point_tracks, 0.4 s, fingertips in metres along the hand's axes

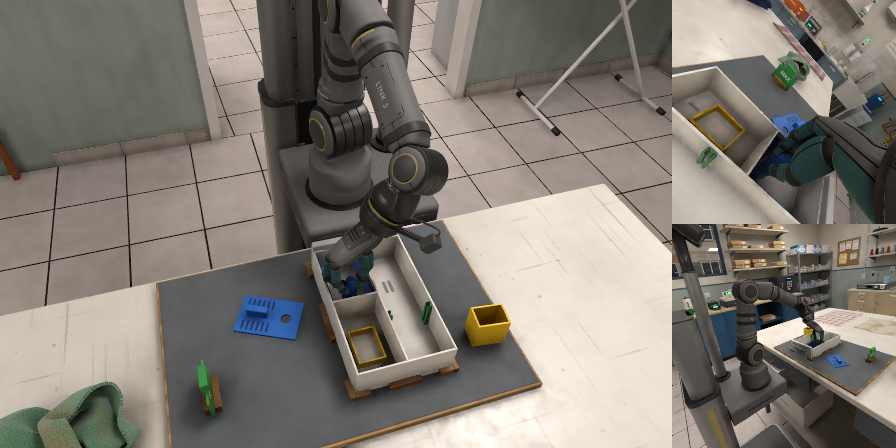R 22 94 824, 5 70 71, -96 24 -17, 8, tips 12 28 104, 18 49 105, 3 48 104. Base. Camera 1592, 1 -69 -72
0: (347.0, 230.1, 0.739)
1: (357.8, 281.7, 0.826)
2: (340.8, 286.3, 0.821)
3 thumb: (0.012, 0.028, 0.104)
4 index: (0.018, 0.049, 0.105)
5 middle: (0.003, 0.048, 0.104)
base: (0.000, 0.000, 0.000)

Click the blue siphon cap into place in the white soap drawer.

0: (347.1, 231.9, 0.741)
1: (358.6, 283.0, 0.828)
2: (340.2, 288.0, 0.823)
3 thumb: (0.012, 0.026, 0.105)
4 index: (0.018, 0.050, 0.105)
5 middle: (0.003, 0.049, 0.105)
